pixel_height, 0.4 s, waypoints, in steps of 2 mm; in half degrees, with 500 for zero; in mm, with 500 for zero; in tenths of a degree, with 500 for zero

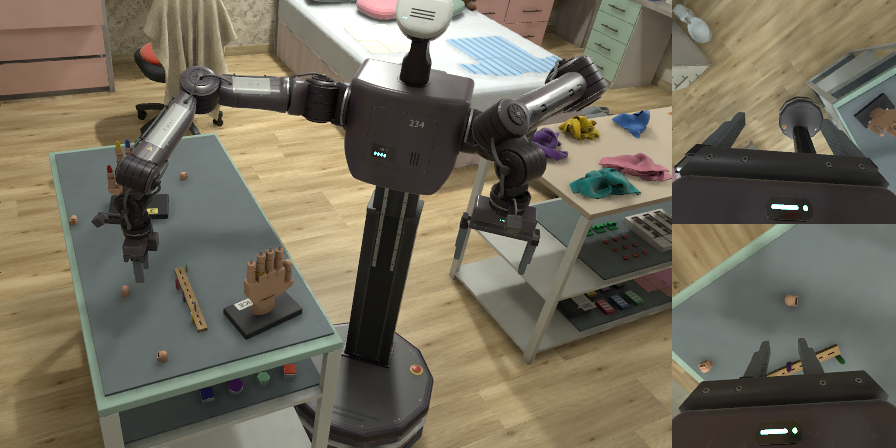R -373 1032 1158, 1 100 1, -4 -1 100, 40. L 364 712 906, 0 100 0, -97 0 26, 110. Base. Camera 1978, 6 59 81, 99 -10 0

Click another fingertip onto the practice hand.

R122279450499515500500 L489258633500500500500 B500500500
